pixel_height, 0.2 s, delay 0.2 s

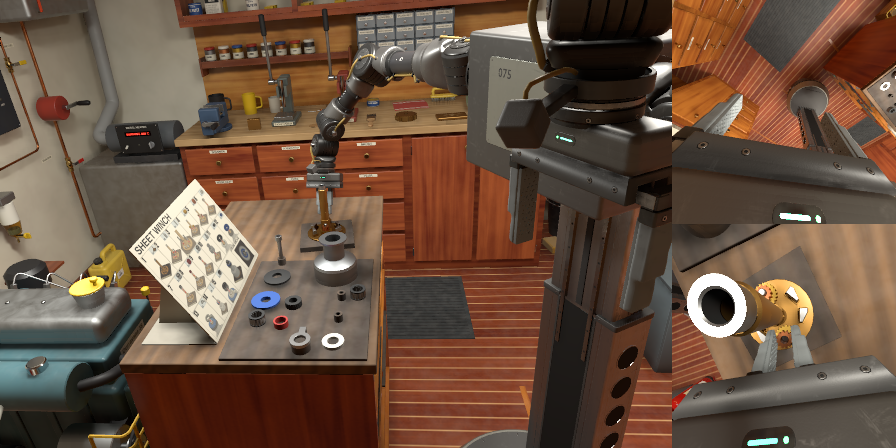R -95 686 1486, -9 93 -36, -97 0 24, 20. L 178 228 364, 0 100 0, -39 0 92, 110. Base. Camera 771, -4 44 89, 100 9 0

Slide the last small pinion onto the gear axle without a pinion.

R324212075500500500492 L572257543 B500500500
